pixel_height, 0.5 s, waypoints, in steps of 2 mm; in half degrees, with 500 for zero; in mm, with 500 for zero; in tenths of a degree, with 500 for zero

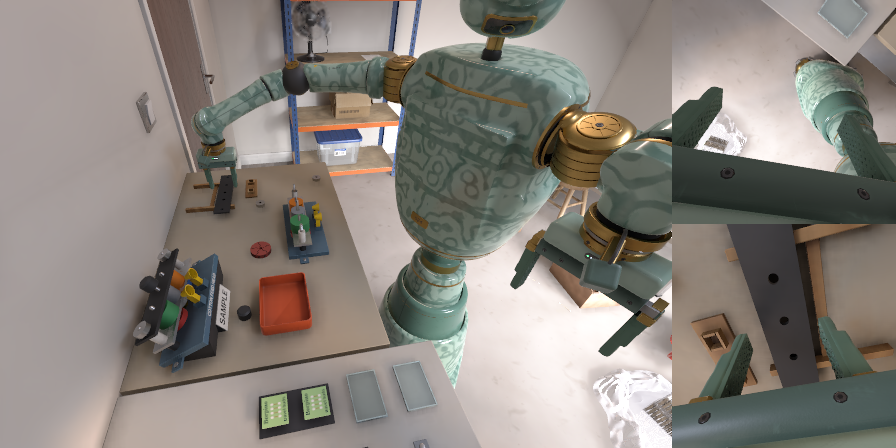R -361 576 906, 0 100 2, -99 1 -16, 64. L 303 351 258, 0 100 0, -54 0 84, 110. Base. Camera 1528, 1 63 77, 100 -2 0

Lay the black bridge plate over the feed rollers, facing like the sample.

R224191462500500500496 L560308588 B500500500
